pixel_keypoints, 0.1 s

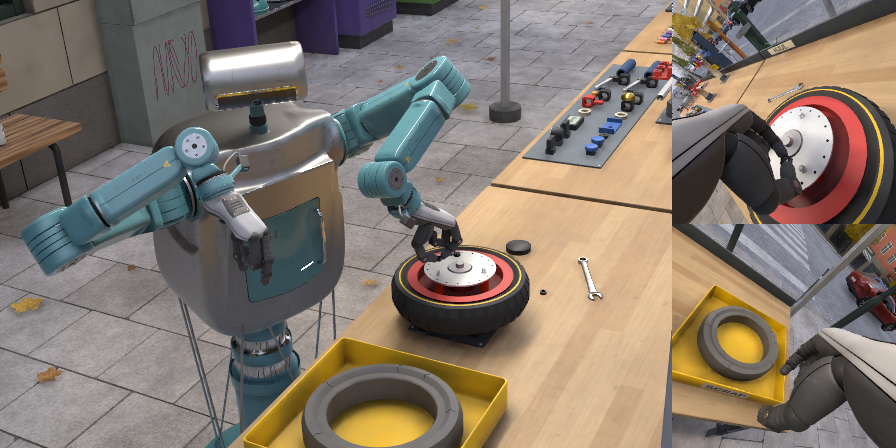R -138 78 1570, 8 90 44, 61 30 -73, 32, tips 16 15 124, 15 79 126, 6 44 74. L 197 72 1806, 8 89 44, -88 27 -40, 2, tips 18 -34 106, 18 -58 108, 6 -44 63. Base. Camera 1020, -8 -90 -44

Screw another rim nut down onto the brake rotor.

R408472500410561499425575501t500500500m500500499 L599476502597561502604557501t500497499i501505498m500500500 B500500500
